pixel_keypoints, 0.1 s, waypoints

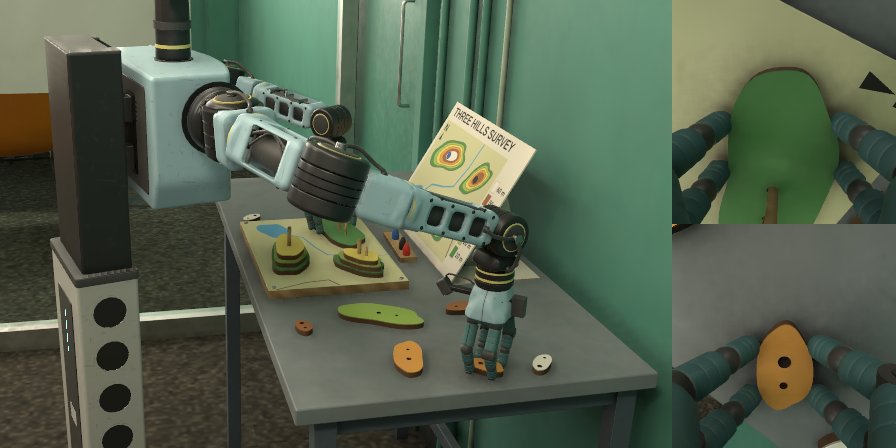R 237 218 1440, -3 94 34, 48 -28 83, 29, tips 19 -22 132, 19 23 131, -19 23 131, -19 -23 131. L -9 -4 1984, 0 96 29, 80 -18 58, 59, tips 19 36 130, 19 -39 131, -19 -45 131, -19 42 131. Base. Camera 1521, 3 -94 -34

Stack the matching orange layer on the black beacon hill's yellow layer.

R655598500645708505652696494t500515494i500476491m500475491r500525491 L496418498513490503477503497t500514500i500489500m500489500r500511500 B500500500
